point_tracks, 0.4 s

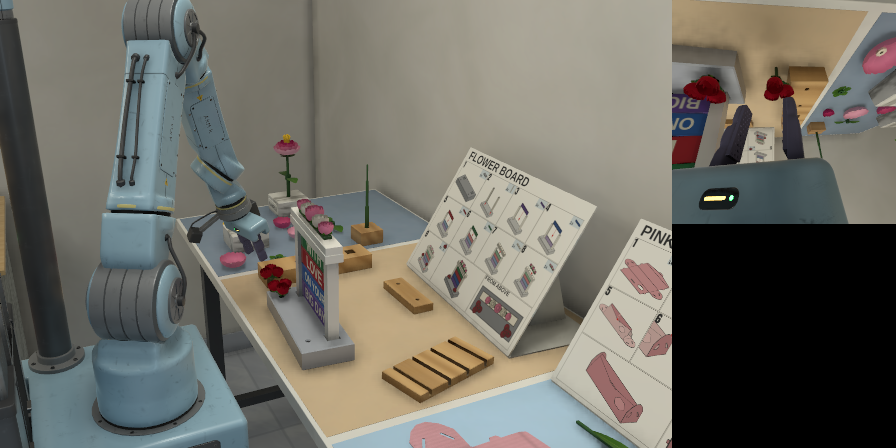R -176 49 1421, 25 81 53, -65 -27 71, 38. Base. Camera 663, -1 -93 -36
0: (229.3, 198.4, 1.358)
1: (256.7, 251.4, 1.400)
2: (240.8, 243.0, 1.442)
base: (0.000, 0.000, 0.000)

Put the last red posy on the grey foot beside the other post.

0: (230.6, 201.9, 1.362)
1: (257.7, 254.5, 1.406)
2: (241.5, 246.1, 1.447)
